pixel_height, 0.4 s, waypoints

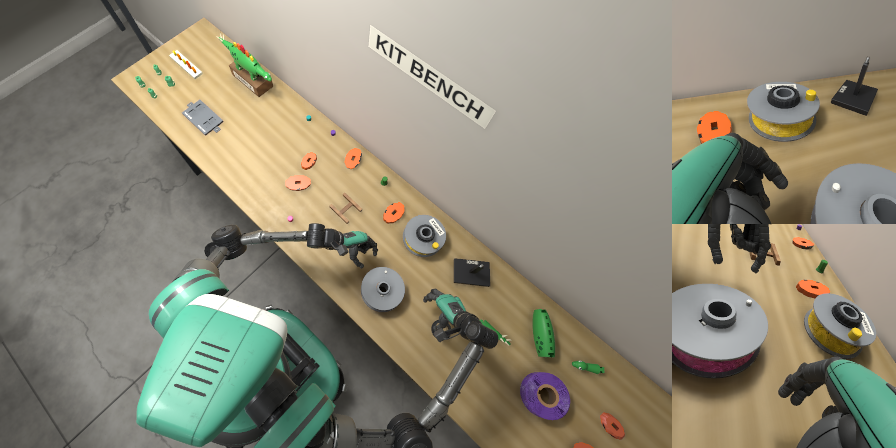R 290 1158 140, -21 97 -11, -18 7 98, 75, tips 15 2 124, 23 91 125, 6 92 125, -9 40 66, -22 39 59. L 91 1148 317, 40 79 -47, -74 -2 -67, 29, tips 15 -16 124, 15 -77 125, 6 -43 74, -10 -40 66, -21 -39 59. Base. Camera 1228, -1 93 36, 100 1 0

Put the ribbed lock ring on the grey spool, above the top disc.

R445328046513486478499t500500500i500500500m500500500r499500500l500500500 L367258079t500500500i500500500m500500500r500500500l500500500 B500500500
